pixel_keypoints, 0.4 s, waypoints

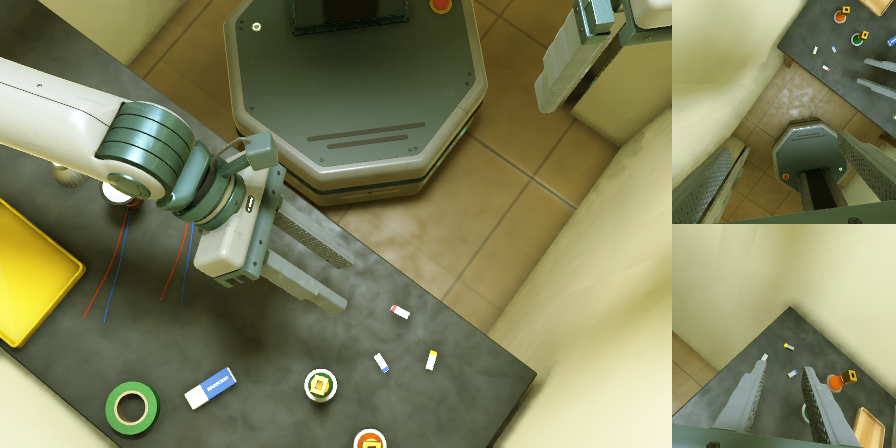R 0 61 815, 66 49 57, -17 83 -53, 43. L 224 -106 546, 1 21 98, -99 13 -2, 128. Camera 944, -1 -21 -98

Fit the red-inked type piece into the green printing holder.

R468533651558575598533643626 L872159500704303500882264500
